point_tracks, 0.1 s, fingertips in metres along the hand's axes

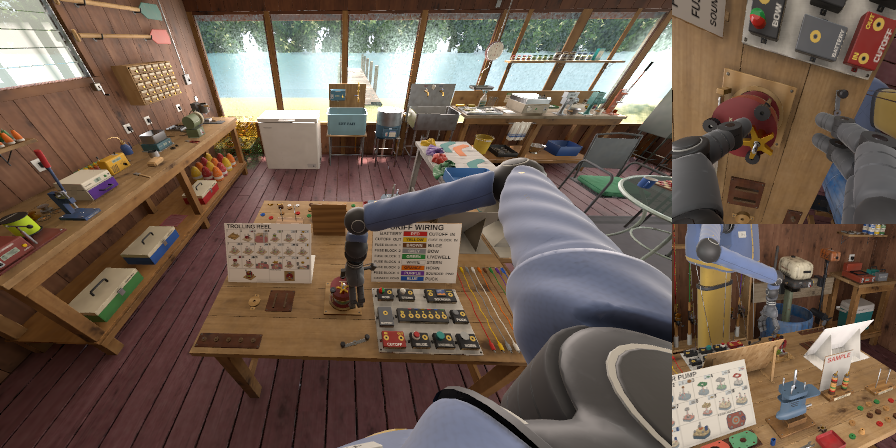R 66 280 914, 0 77 64, 17 63 -76, 82, tips 0 -55 177, 15 50 178, -15 50 178. Base. Camera 934, 0 -77 -63
0: (352.9, 273.0, 0.837)
1: (348.5, 281.2, 0.953)
2: (354.2, 302.8, 0.875)
3 thumb: (0.000, -0.055, 0.177)
4 index: (0.015, 0.050, 0.178)
5 middle: (-0.015, 0.050, 0.178)
base: (0.000, 0.000, 0.000)

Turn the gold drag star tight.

0: (354.2, 279.0, 0.817)
1: (349.4, 286.8, 0.932)
2: (355.9, 309.1, 0.855)
3 thumb: (0.000, -0.053, 0.177)
5 middle: (-0.015, 0.051, 0.178)
